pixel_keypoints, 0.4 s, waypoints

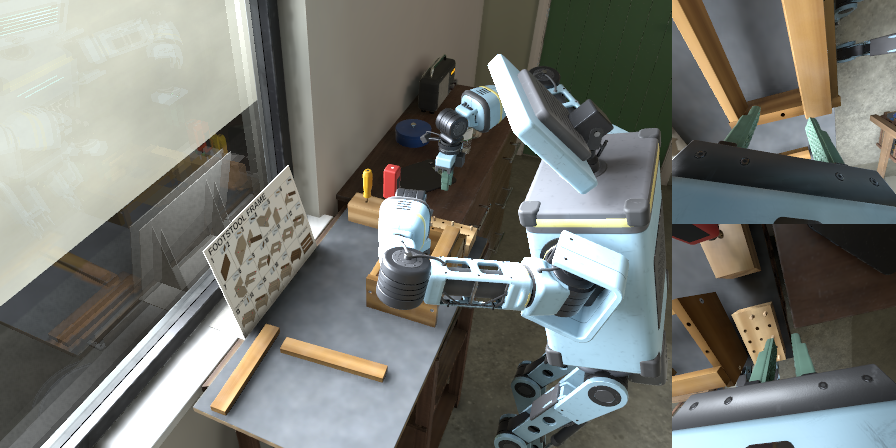R 341 -125 1838, 4 78 62, 45 -57 69, 22. L 185 115 1557, 4 79 62, 60 47 -64, 64. Base. Camera 2078, -4 -78 -62

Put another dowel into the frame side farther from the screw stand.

R598434506593489506597477506 L537556474542626471533592479 B500500500
